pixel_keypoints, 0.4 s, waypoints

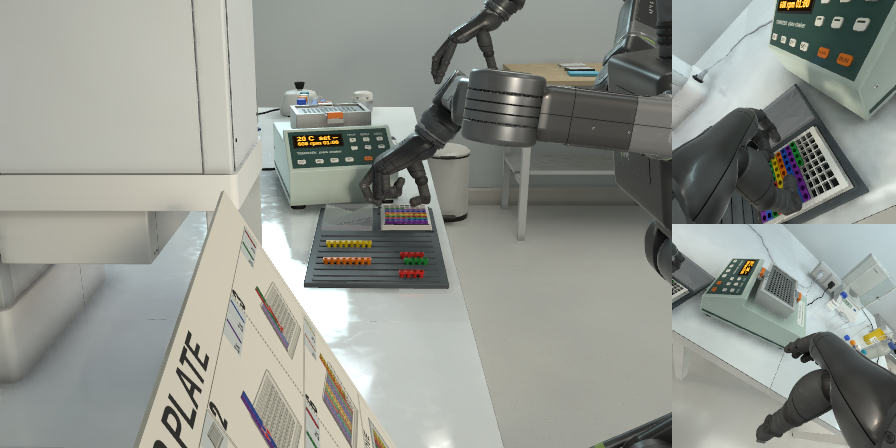R 268 -300 1618, 1 95 31, -100 0 5, 96, tips 15 -12 123, 21 106 124, 4 106 125, -13 107 122, -28 104 102. L 104 -28 1377, 1 95 31, 100 0 -6, 30, tips 16 -15 107, 16 -77 108, 6 -43 74, -9 -40 66, -22 -39 59. Base. Camera 1280, -1 -95 -31

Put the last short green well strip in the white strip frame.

R631191499t500500500 L572406379585519383556519382t500499500i500501499m500500500r500500500l500500499 B500500500
